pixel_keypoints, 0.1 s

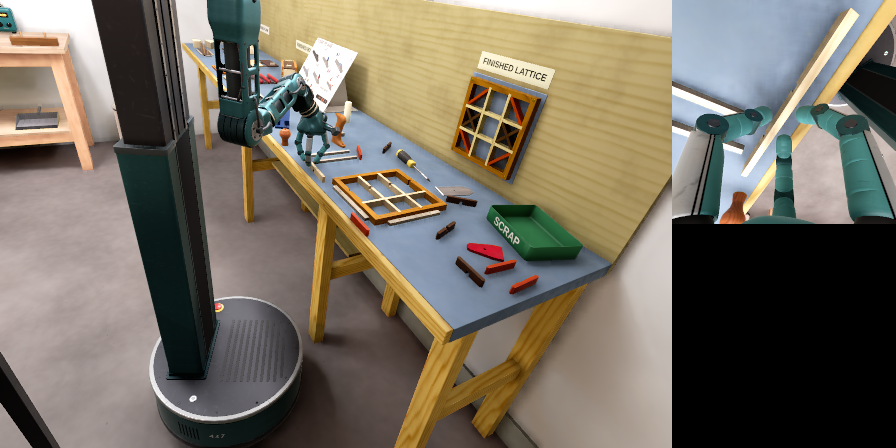R -86 -215 1223, -10 83 54, -90 15 -40, 30, tips 0 -23 152, 20 12 153, -20 12 152. Base. Camera 1393, 10 -83 -55

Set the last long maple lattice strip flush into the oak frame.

R476353504481404505464407502t500500500i500500500m500500500 B500500500
